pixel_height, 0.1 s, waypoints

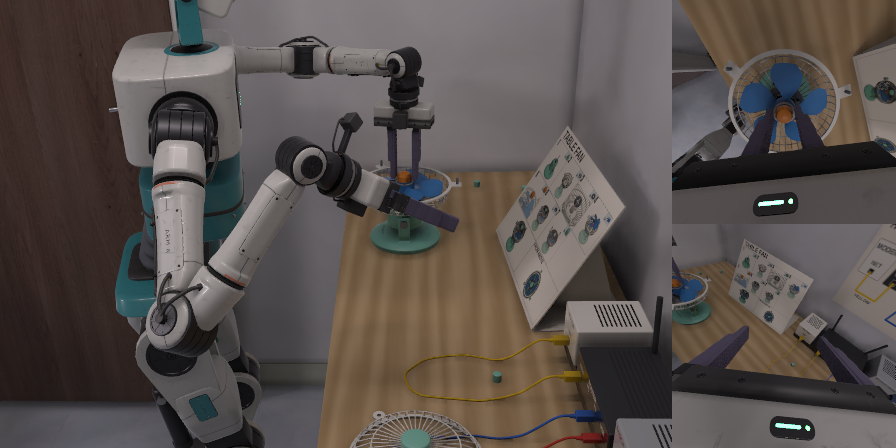R 116 592 1195, 73 55 40, 53 -9 -84, 128. L 123 746 1709, 0 100 -1, 95 0 -30, 39. Base. Camera 917, -2 45 89, 100 5 0

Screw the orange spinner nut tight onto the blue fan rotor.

R422210325 L404172171500467500479 B500500500
